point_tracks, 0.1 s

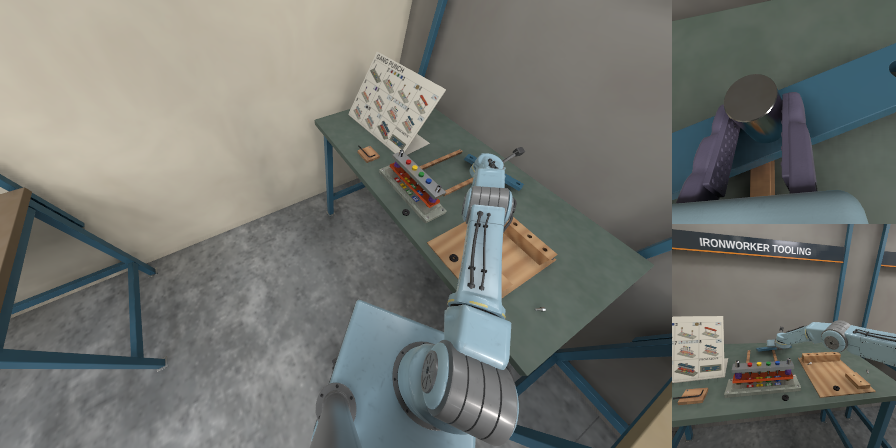R 683 -229 935, 74 -14 66, 54 71 -45, 31. Camera 700, 0 -54 -84
0: (490.6, 167.5, 0.856)
1: (493.4, 164.4, 0.946)
2: (504.0, 171.8, 0.923)

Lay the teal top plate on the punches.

0: (491.1, 166.8, 0.852)
1: (497.0, 166.1, 0.935)
2: (501.2, 169.0, 0.926)
